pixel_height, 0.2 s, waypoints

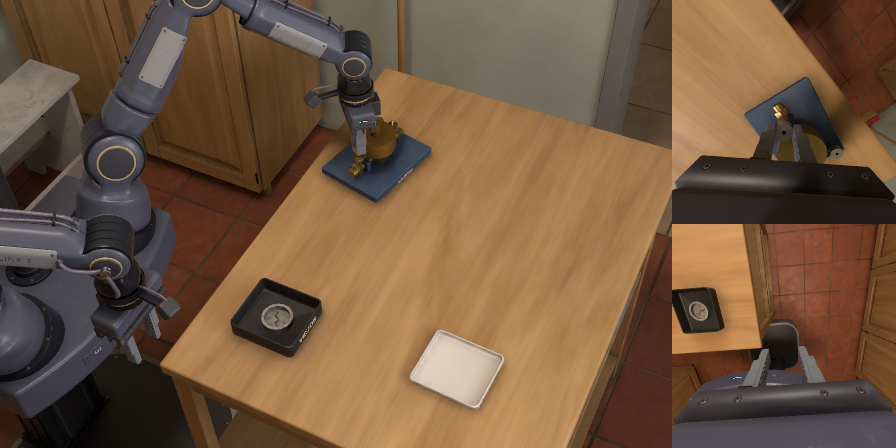R -363 1170 831, 0 100 0, -46 0 -89, 40. L -33 1307 1397, 0 100 0, -23 0 97, 24. Base. Camera 1408, -4 74 67, 100 6 0

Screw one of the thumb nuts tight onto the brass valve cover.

R142342238500500501500 L358142101500518500510 B500500500
